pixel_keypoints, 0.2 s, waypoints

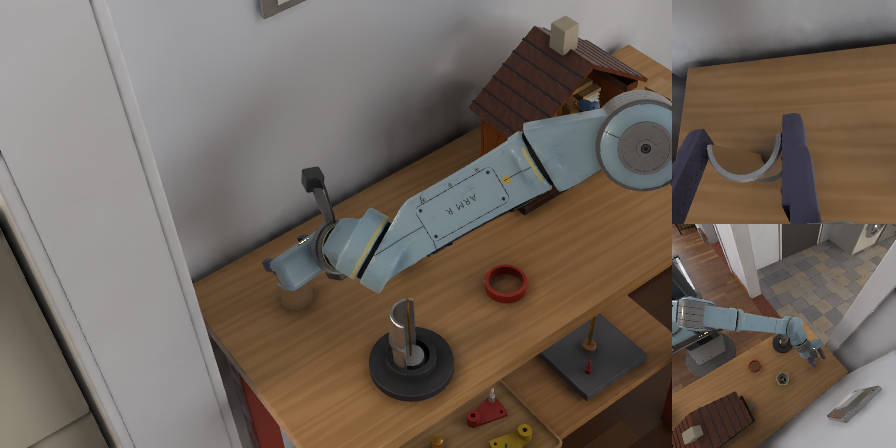R -45 27 1338, -47 -3 88, 76 -52 40, 50. Camera 1080, -9 -68 -72

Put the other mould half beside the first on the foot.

R508534500448547501485509499
